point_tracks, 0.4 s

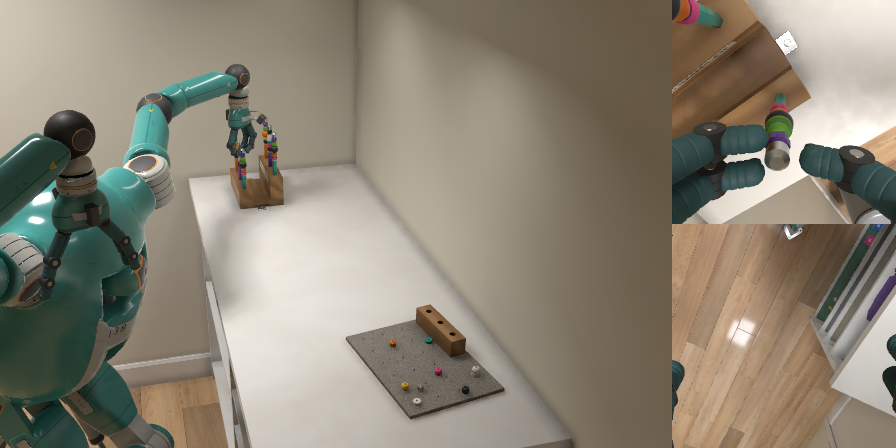R -393 80 1241, -1 90 43, 71 -30 64, 126, tips 0 -75 146, 12 74 147, -12 74 147. L -282 -208 2314, 0 91 42, -39 39 -83, 19, tips 0 18 130, 12 -17 131, -12 -19 131. Base. Camera 1772, 0 -90 -43
0: (79.1, 204.7, 1.190)
1: (45.8, 289.3, 1.195)
2: (129.3, 258.3, 1.288)
3: (0.000, -0.075, 0.146)
4: (0.012, 0.074, 0.147)
5: (-0.012, 0.074, 0.147)
10: (238.3, 114.3, 2.263)
11: (237.2, 155.2, 2.298)
12: (243.6, 151.1, 2.330)
13: (0.000, 0.018, 0.130)
14: (0.012, -0.017, 0.131)
15: (-0.012, -0.019, 0.131)
base: (0.000, 0.000, 0.000)

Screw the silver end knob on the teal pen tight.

0: (79.1, 204.8, 1.189)
1: (45.8, 289.4, 1.195)
2: (129.2, 258.3, 1.288)
10: (239.1, 114.2, 2.263)
11: (238.1, 155.0, 2.299)
12: (244.2, 151.1, 2.330)
14: (0.012, -0.016, 0.131)
15: (-0.012, -0.017, 0.130)
